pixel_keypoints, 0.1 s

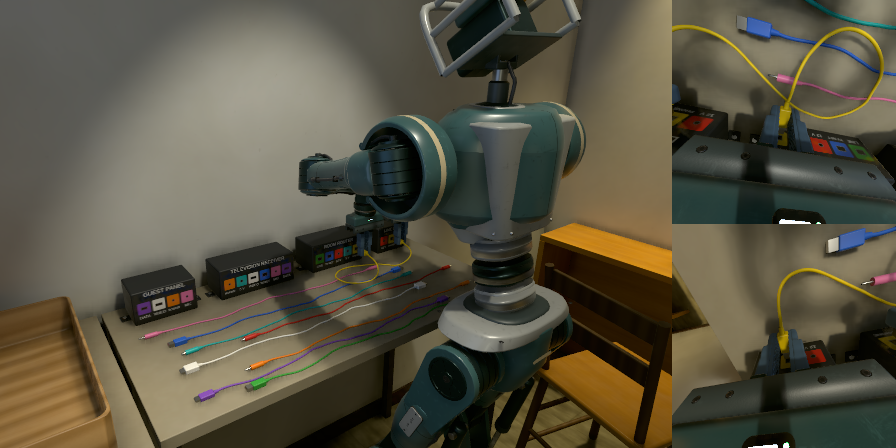R 205 50 1498, 0 94 35, -81 20 -55, 14. L 85 81 1418, -1 94 34, -81 19 -55, 14. Base. Camera 609, 1 -94 -34

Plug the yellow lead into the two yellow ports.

R565469500565521498560523503 L528482501525539503529537498 B500500500
